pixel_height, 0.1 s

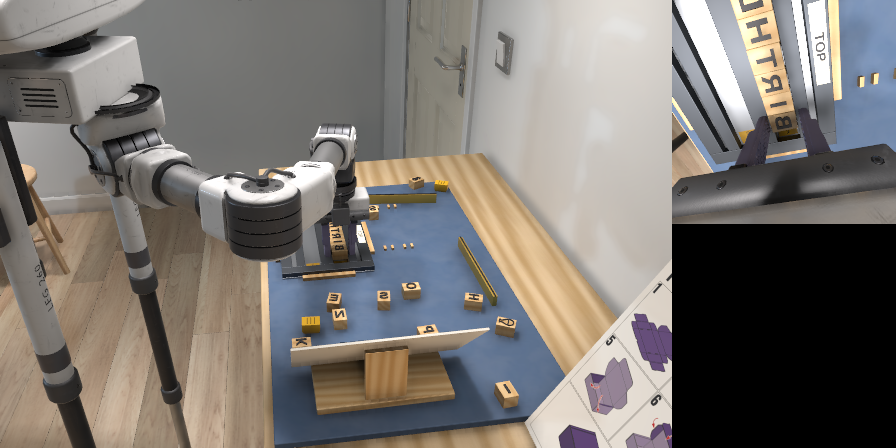R -10 639 1004, 0 100 0, 99 0 12, 37. Base. Camera 677, -1 50 86, 100 3 0

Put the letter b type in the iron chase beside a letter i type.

R338246042500500500507 B500500500
